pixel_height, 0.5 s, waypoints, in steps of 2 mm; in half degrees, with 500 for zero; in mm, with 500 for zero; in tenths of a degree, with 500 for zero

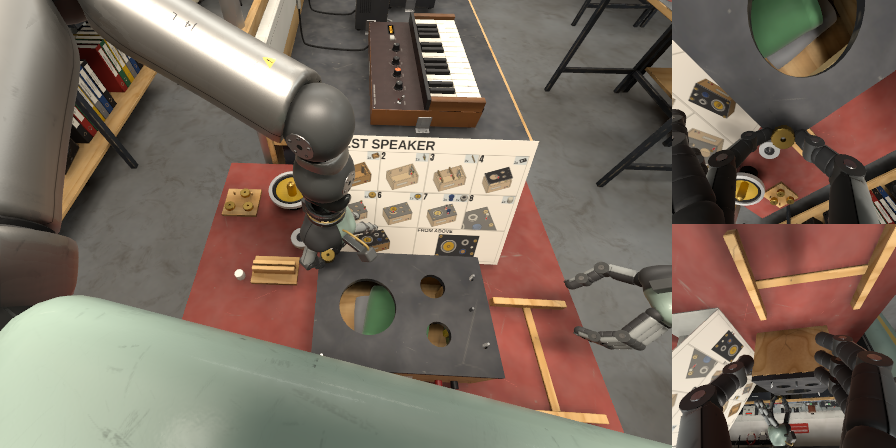R 429 510 147, -57 82 7, -12 0 -99, 70, tips 0 -45 145, 23 44 147, 0 43 147, -23 43 147. L -16 509 249, 0 100 0, -73 0 -69, 23, tips 0 21 145, 23 -102 129, 0 -21 147, -23 -99 132. Base. Camera 1473, 0 85 53, 100 0 0

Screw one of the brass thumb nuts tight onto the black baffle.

R583307482500500500501t500500500i500500500m500500500r500501500 L327254482500511500481t500470484i500509508m500546471r500507506 B501500500
